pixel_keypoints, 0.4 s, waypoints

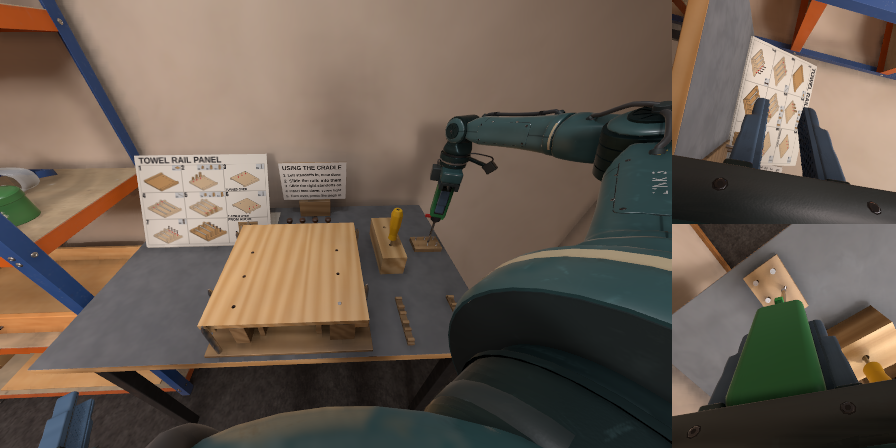R 303 -58 663, 1 80 61, -31 58 -75, 42. L -394 277 342, -51 -52 69, -2 -79 -61, 26. Base. Head -32 38. Camera 541, 0 -79 -62

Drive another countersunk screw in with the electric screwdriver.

R614413502599464497603478506 L212898500 B500500500
